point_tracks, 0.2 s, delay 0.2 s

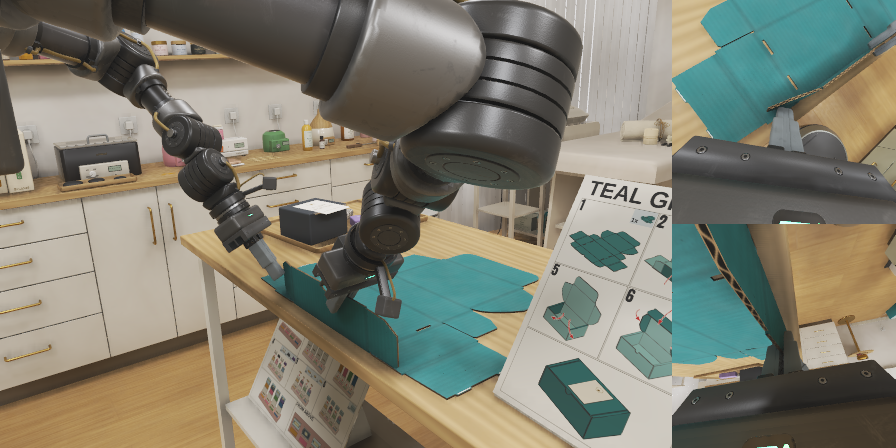R 2 116 792, -30 61 73, -83 20 -51, 3. L -106 84 946, 58 81 4, -24 22 -95, 0. Base. Camera 1271, -5 -96 -28
0: (364.1, 255.2, 0.705)
1: (342.6, 299.3, 0.798)
2: (329.8, 303.5, 0.786)
10: (234.8, 215.4, 0.941)
11: (272.9, 272.4, 0.936)
12: (276.8, 269.0, 0.955)
base: (0.000, 0.000, 0.000)

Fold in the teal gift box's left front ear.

0: (364.0, 255.6, 0.706)
1: (341.5, 300.0, 0.798)
2: (330.2, 303.7, 0.788)
10: (263.4, 214.1, 0.942)
11: (301.5, 271.0, 0.937)
12: (304.9, 267.5, 0.956)
